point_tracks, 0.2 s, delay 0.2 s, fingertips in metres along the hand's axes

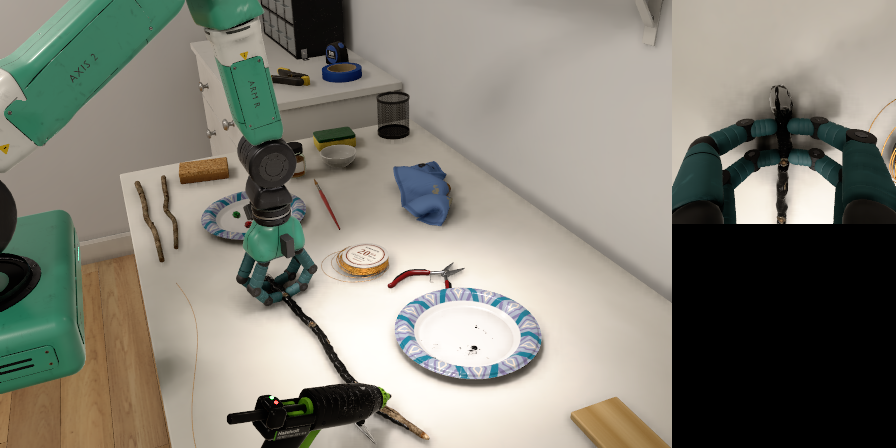R -94 116 1091, 3 85 52, 83 -31 46, 8, tips 18 -13 129, 18 11 129, -18 11 129, -18 -11 129. Camera 627, -6 -87 -49
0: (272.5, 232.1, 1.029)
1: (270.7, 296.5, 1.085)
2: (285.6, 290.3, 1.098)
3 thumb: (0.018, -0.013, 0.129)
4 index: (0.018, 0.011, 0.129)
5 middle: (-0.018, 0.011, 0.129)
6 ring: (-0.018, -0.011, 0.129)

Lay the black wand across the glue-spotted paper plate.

0: (285.4, 215.9, 1.015)
1: (285.1, 281.2, 1.073)
2: (295.2, 276.5, 1.083)
3 thumb: (0.018, -0.006, 0.125)
4 index: (0.018, -0.002, 0.121)
5 middle: (-0.018, -0.003, 0.120)
6 ring: (-0.018, 0.002, 0.121)
